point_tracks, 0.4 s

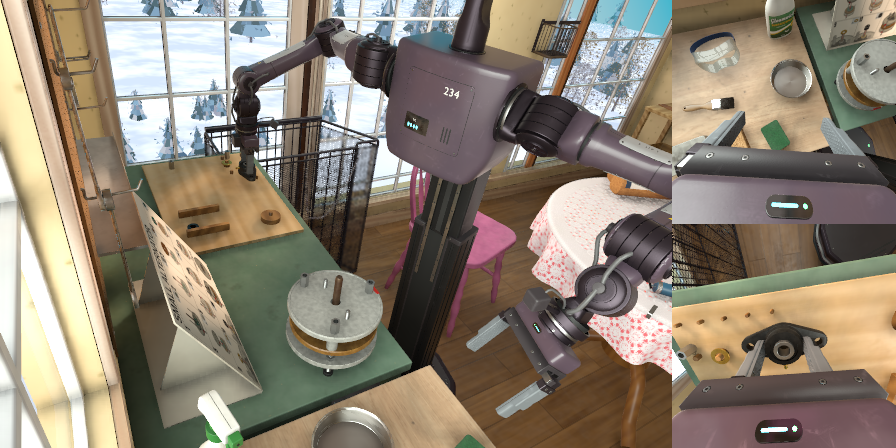R -293 -191 1543, -11 81 57, 42 56 -72, 54. L 238 232 723, -64 67 37, -13 -58 81, 110. Base. Camera 836, 11 -81 -57
0: (246.0, 131.1, 1.474)
1: (243.0, 159.7, 1.569)
2: (249.3, 170.2, 1.517)
10: (552.8, 327.7, 0.678)
11: (473.6, 340.3, 0.775)
12: (507.2, 411.2, 0.670)
base: (0.000, 0.000, 0.000)

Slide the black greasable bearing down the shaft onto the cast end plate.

0: (246.3, 139.9, 1.386)
1: (239.5, 171.3, 1.470)
2: (253.0, 179.3, 1.439)
10: (552.6, 328.4, 0.677)
11: (473.4, 340.9, 0.775)
12: (506.9, 411.9, 0.670)
